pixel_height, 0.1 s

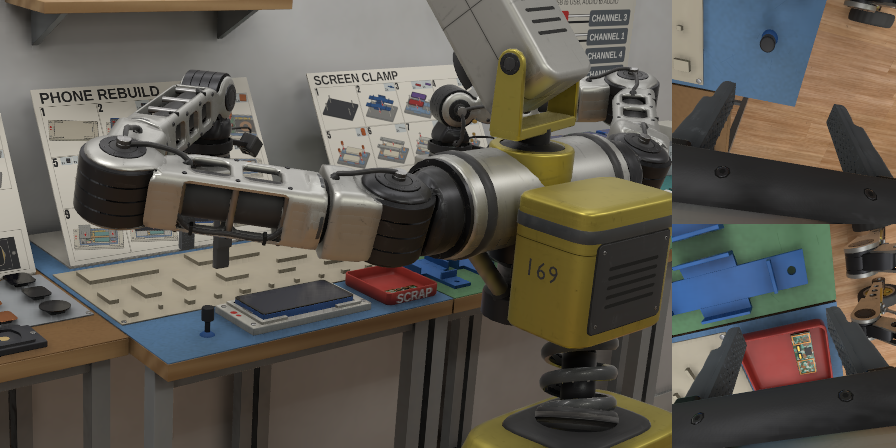R 200 518 1725, 0 100 0, 60 0 -80, 70. L -151 467 1426, 0 100 0, 60 0 -80, 79. Base. Camera 602, 2 28 96, 100 -6 0

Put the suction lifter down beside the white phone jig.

done
